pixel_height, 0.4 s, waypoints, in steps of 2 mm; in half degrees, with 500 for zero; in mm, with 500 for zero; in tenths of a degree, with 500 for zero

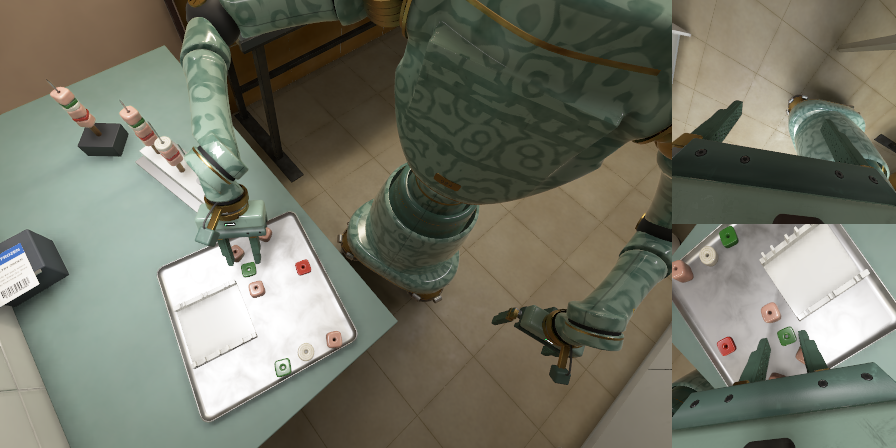R -152 598 192, 5 90 -43, -100 1 -10, 40. L 458 740 62, 0 100 0, -84 0 54, 110. Base. Camera 1413, 4 91 41, 100 -5 0

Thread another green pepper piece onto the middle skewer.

R243262406499497500500 L521334337 B500500500
